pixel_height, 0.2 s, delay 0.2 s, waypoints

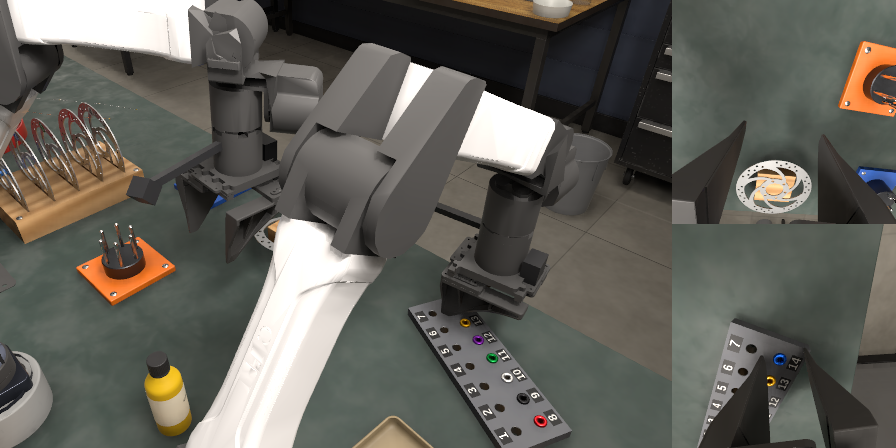R 155 501 514, 0 100 3, 58 -2 82, 40. L -152 418 533, -7 100 -1, -71 -5 70, 75. Camera 525, 0 60 80, 100 0 0

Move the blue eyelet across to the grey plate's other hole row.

R451299026499500501500 L210238107
